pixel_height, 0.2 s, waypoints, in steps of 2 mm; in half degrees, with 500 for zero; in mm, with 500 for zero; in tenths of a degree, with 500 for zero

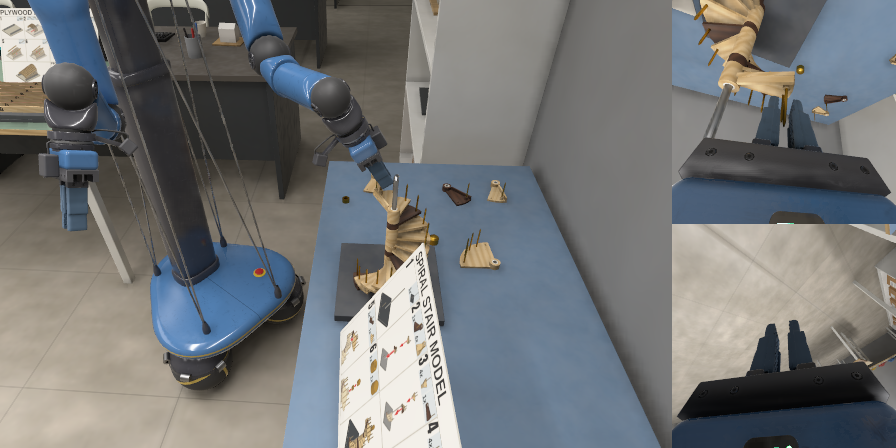R -453 485 602, -8 87 -49, 73 -28 -62, 16. L 96 555 828, 50 86 7, -13 0 99, 16. Base. Camera 1544, -1 64 77, 100 2 0

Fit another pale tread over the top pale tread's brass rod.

R074221529 L383175498 B500500500
